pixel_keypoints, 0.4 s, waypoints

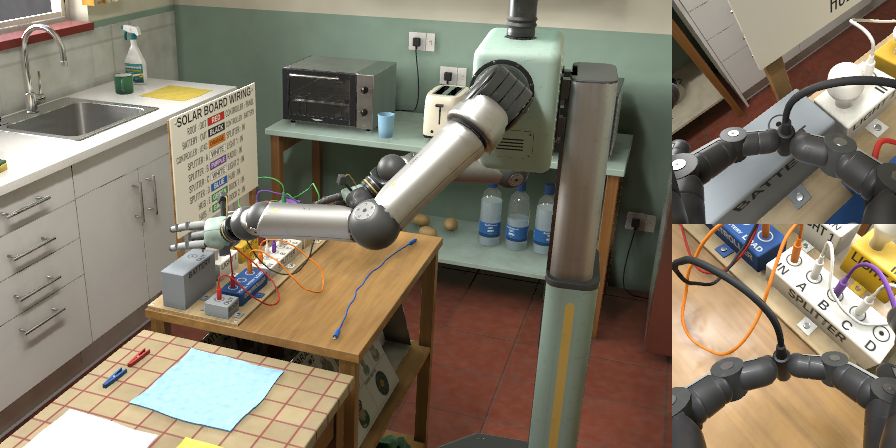R -26 11 2159, -74 67 3, -42 -50 75, 6, tips 0 -13 128, 23 77 145, 0 10 132, -23 77 146. L -323 42 2002, -55 18 82, 84 9 54, 5, tips 0 13 128, 23 -78 145, 0 -10 132, -23 -78 145. Base. Camera 947, 1 -93 -37

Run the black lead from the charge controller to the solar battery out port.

R508459500474504491471499488t500507496i500500500m500490494r500500500 L372515504360519506352520509t500494496i500501501m500510494r500501501 B500500500
